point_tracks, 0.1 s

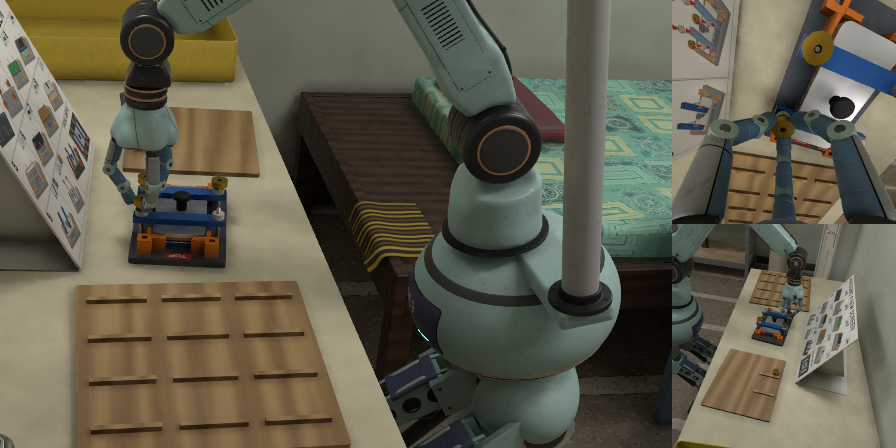R -282 -40 1624, -11 87 47, 99 14 -2, 20, tips 0 -18 147, 15 9 147, -16 9 147. Base. Camera 837, 11 -88 -47
0: (144.0, 120.4, 1.567)
1: (128.5, 194.0, 1.624)
2: (155.3, 197.6, 1.623)
3: (0.000, -0.018, 0.147)
4: (0.015, 0.009, 0.147)
5: (-0.016, 0.009, 0.147)
base: (0.000, 0.000, 0.000)

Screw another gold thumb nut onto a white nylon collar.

0: (144.1, 122.2, 1.568)
1: (133.5, 196.3, 1.625)
2: (150.2, 198.6, 1.625)
3: (0.000, -0.009, 0.143)
4: (0.004, 0.002, 0.141)
5: (-0.004, 0.003, 0.141)
